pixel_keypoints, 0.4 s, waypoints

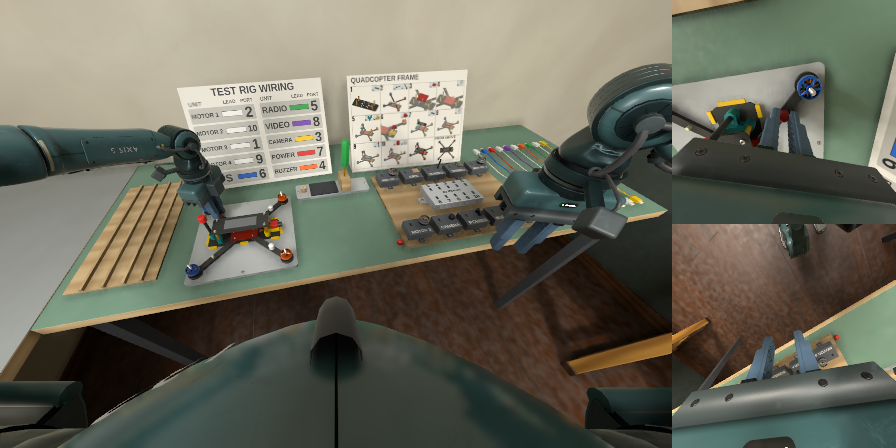R 284 31 365, 0 67 74, -99 -12 11, 28. L -330 -33 627, 0 66 75, 17 -74 65, 13. Base. Head 0 48. Camera 478, 0 -67 -74

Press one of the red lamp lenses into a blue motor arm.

R727439504687530503655524503 L366436521386483511382490525 B500500500
